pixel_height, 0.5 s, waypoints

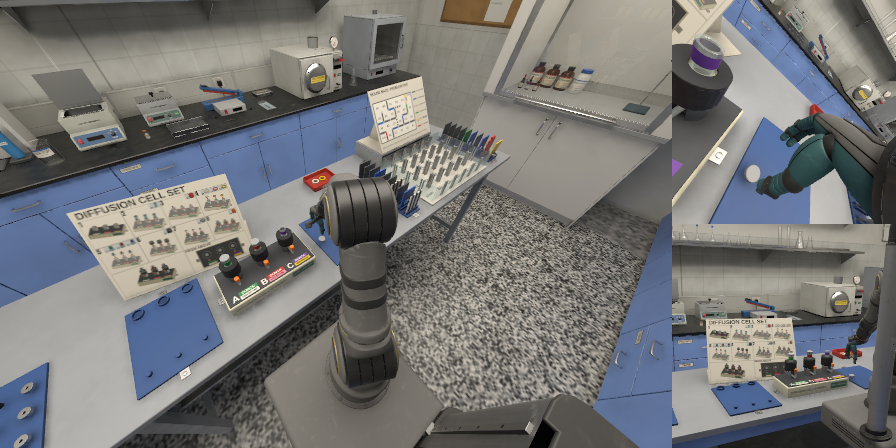R -64 594 550, 1 100 0, -45 1 90, 59, tips 13 4 105, 18 75 106, 4 75 106. Base. Camera 697, 0 73 68, 100 0 0

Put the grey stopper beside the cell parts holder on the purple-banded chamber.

R321232052501476501499t500500500i500500500m500500500 B500500500
